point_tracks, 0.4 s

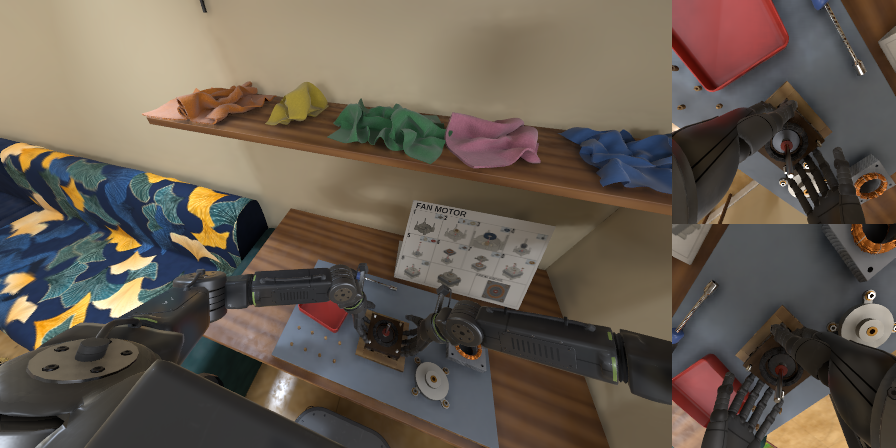R 157 278 613, -88 6 48, 36 74 57, 31, tips 58 74 73, 27 113 89, 4 121 91, -18 114 89, -38 91 81. L 133 271 618, 87 48 6, 37 -56 -74, 31, tips 58 -74 73, 27 -113 87, 4 -123 92, -18 -114 89, -38 -89 84. Base. Camera 754, 0 -70 -71
0: (440.9, 332.1, 0.555)
1: (390.5, 320.0, 0.598)
2: (394.5, 328.9, 0.627)
3: (0.058, 0.074, 0.073)
4: (0.027, 0.113, 0.089)
5: (0.004, 0.121, 0.091)
6: (-0.018, 0.114, 0.089)
7: (-0.038, 0.091, 0.081)
10: (345.3, 301.3, 0.610)
11: (388.3, 319.0, 0.599)
12: (378.5, 323.5, 0.637)
13: (0.058, -0.074, 0.073)
14: (0.027, -0.113, 0.087)
15: (0.004, -0.123, 0.092)
16: (-0.018, -0.114, 0.089)
17: (-0.038, -0.089, 0.084)
base: (0.000, 0.000, 0.000)

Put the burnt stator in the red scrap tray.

0: (439.3, 330.5, 0.552)
1: (389.3, 318.9, 0.596)
2: (391.7, 325.2, 0.617)
4: (0.026, 0.100, 0.097)
5: (0.005, 0.109, 0.102)
6: (-0.017, 0.101, 0.099)
10: (347.9, 301.6, 0.604)
11: (390.5, 319.4, 0.595)
12: (384.0, 322.8, 0.621)
13: (0.058, -0.073, 0.073)
14: (0.027, -0.103, 0.096)
15: (0.005, -0.104, 0.105)
16: (-0.017, -0.100, 0.098)
17: (-0.038, -0.091, 0.082)
